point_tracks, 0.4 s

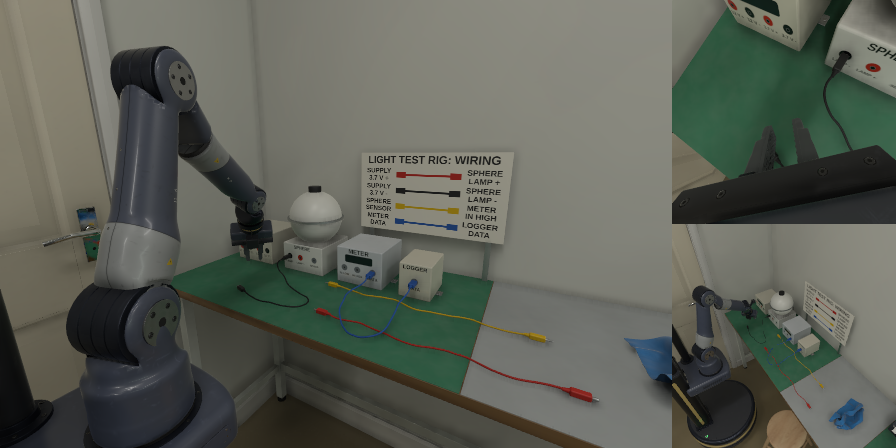R -246 94 942, -11 73 68, 97 -8 25, 25. Base. Camera 412, -2 -97 -24
0: (250.3, 225.6, 0.861)
1: (245.4, 255.2, 0.937)
2: (260.7, 253.6, 0.948)
base: (0.000, 0.000, 0.000)

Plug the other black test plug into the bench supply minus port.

0: (245.0, 231.9, 0.840)
1: (234.4, 263.1, 0.905)
2: (249.8, 259.9, 0.927)
